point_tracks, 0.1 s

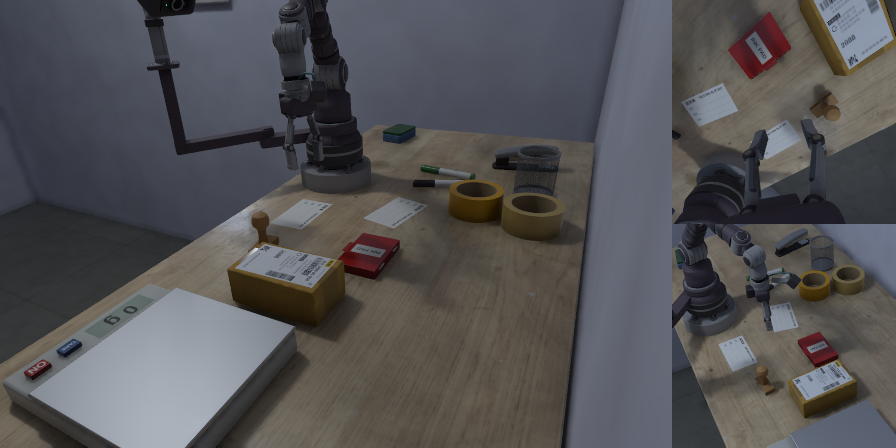R -52 -115 776, 10 90 43, -74 35 -57, 44. Camera 413, -6 -89 -46
0: (294.8, 83.6, 0.724)
1: (318.7, 150.7, 0.794)
2: (289.4, 160.9, 0.757)

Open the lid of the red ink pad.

0: (316.3, 118.4, 0.720)
1: (337.7, 182.6, 0.791)
2: (313.9, 195.5, 0.747)
